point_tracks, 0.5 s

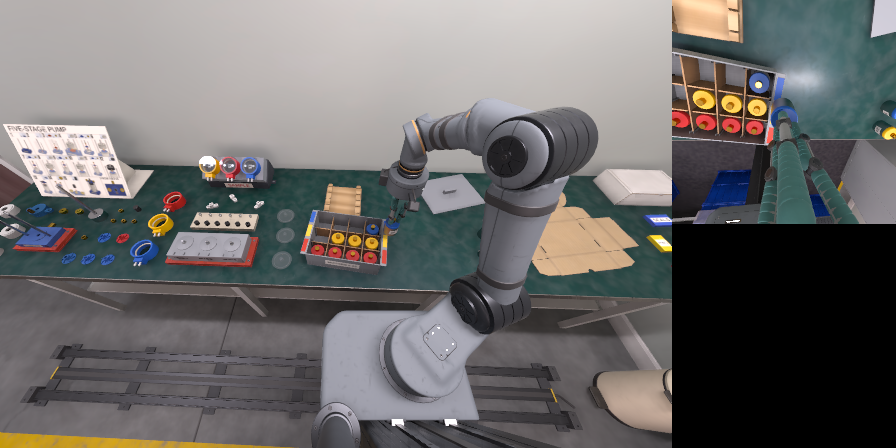R 190 -19 734, 1 59 81, 72 -56 41, 15. Base. Head 0 54. Camera 765, 0 -58 -81
0: (401.6, 191.4, 0.638)
1: (389.8, 220.2, 0.727)
2: (396.3, 214.3, 0.742)
base: (0.000, 0.000, 0.000)
head: (0.000, 0.950)

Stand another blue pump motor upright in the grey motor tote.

0: (365.9, 181.3, 0.668)
1: (360.1, 208.9, 0.761)
2: (364.0, 205.7, 0.769)
head: (-0.002, 0.950)
